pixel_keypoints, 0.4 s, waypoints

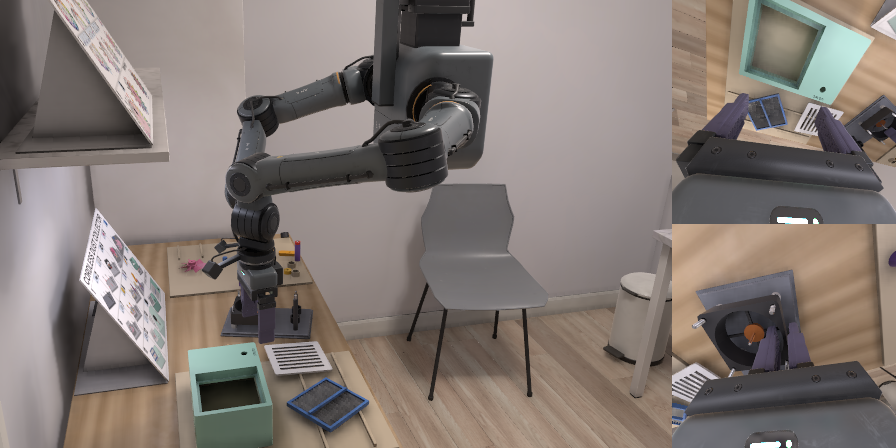R -208 188 1649, -2 93 36, 3 -36 93, 16. L -148 186 1205, -3 93 36, -41 -34 85, 94. Base. Camera 1653, 2 -93 -36

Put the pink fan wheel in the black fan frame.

R406510512406580506409566517 L420559500 B500500500
